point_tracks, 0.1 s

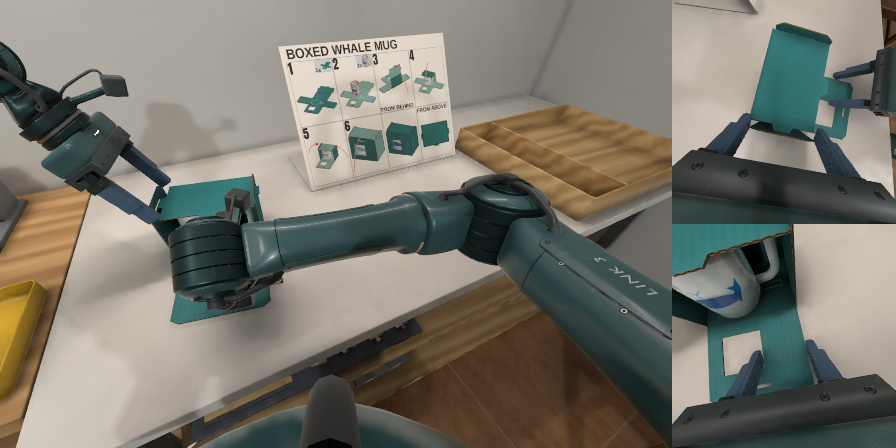R -140 87 451, -14 27 95, 97 -16 18, 59. L -283 -45 444, 45 58 68, 26 65 -72, 88. Base. Camera 381, 0 -75 -67
0: (231.2, 269.1, 0.337)
1: (221.4, 282.6, 0.444)
2: (272.4, 272.7, 0.459)
10: (70.9, 133.8, 0.362)
11: (146.5, 216.1, 0.405)
12: (160.3, 176.4, 0.483)
base: (0.000, 0.000, 0.000)

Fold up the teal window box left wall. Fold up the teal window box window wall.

0: (231.8, 270.2, 0.339)
1: (225.4, 283.0, 0.447)
2: (269.3, 274.4, 0.460)
10: (79.7, 134.7, 0.365)
11: (154.6, 214.0, 0.412)
12: (166.2, 178.4, 0.482)
